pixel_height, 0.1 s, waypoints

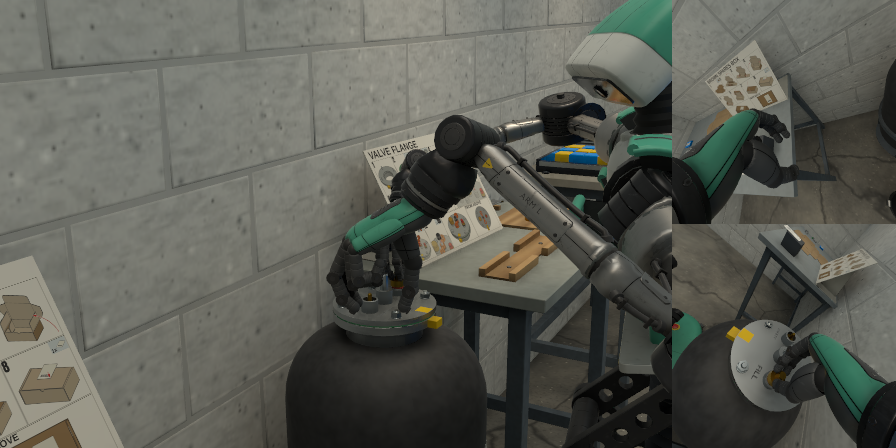R 108 497 1486, 1 100 -1, -55 0 -84, 9, tips 16 33 125, 24 55 125, 7 58 125, -10 43 56, -22 42 51. L 43 335 897, 1 100 1, 98 -1 -21, 44, tips 15 -17 125, 24 -76 125, 6 -77 125, -10 -40 66, -22 -39 60. Base. Camera 567, -1 26 97, 100 3 0

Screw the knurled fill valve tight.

R397271071501432500510t499496500i500509500m500505500r500500502l501498502 L378300231500501500499t500500500r500500500l500500499 B500500500
